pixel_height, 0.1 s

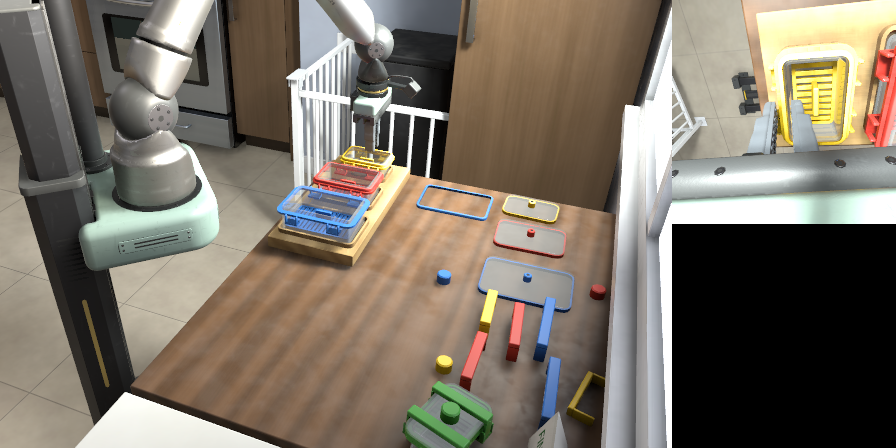R 82 604 1247, 2 100 6, -38 7 -92, 13. Base. Camera 686, 0 55 84, 100 -1 0

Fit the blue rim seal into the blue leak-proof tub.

R373135099500499500500 B500500500
